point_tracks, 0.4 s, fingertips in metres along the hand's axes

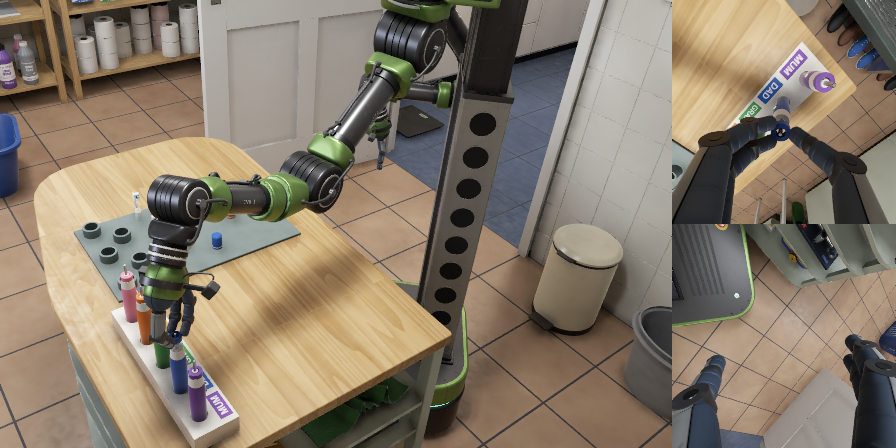R 73 -215 2069, -42 70 57, -90 -41 -16, 126, tips 0 -75 146, 12 74 147, -12 74 147. L -269 182 1090, -5 80 60, -27 57 -78, 12, tips 0 14 145, 12 -16 146, -12 -15 146. Base. Camera 1806, 6 -80 -59
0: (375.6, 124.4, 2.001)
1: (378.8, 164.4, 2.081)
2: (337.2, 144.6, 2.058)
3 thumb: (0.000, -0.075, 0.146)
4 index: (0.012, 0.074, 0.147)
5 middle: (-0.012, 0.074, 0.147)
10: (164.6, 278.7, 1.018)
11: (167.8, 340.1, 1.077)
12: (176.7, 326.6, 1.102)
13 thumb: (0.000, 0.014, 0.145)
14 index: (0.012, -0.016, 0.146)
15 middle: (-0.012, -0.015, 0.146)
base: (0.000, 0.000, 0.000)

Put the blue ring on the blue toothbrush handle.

0: (375.7, 124.4, 2.001)
1: (378.8, 164.4, 2.081)
2: (337.2, 144.6, 2.057)
10: (165.5, 284.4, 1.026)
11: (170.3, 342.5, 1.090)
12: (175.8, 334.0, 1.105)
13 thumb: (0.000, 0.008, 0.143)
14 index: (0.012, -0.012, 0.145)
15 middle: (-0.012, -0.012, 0.145)
